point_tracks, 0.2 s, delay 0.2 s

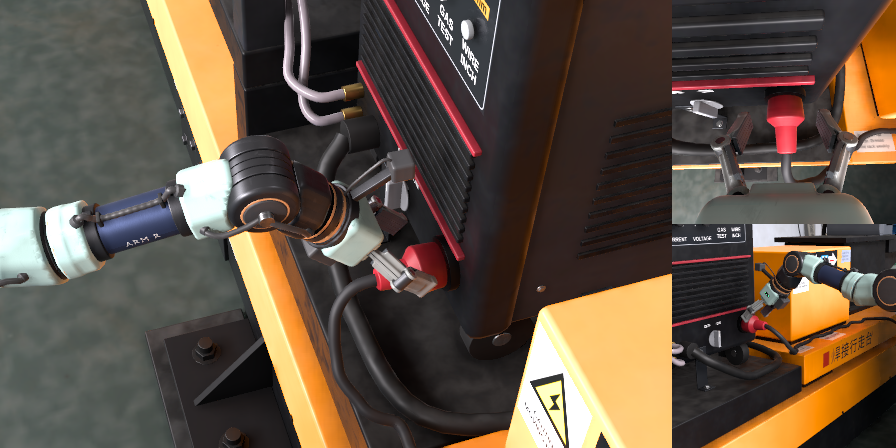R 82 33 1232, 67 31 68, 31 71 -63, 81. Base. Camera 1594, 2 -67 -75
0: (336.6, 219.4, 1.151)
1: (394.0, 220.5, 1.264)
2: (426.0, 287.5, 1.201)
base: (0.000, 0.000, 0.000)

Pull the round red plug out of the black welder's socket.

0: (351.3, 235.4, 1.174)
1: (406.3, 237.4, 1.285)
2: (436.7, 300.6, 1.225)
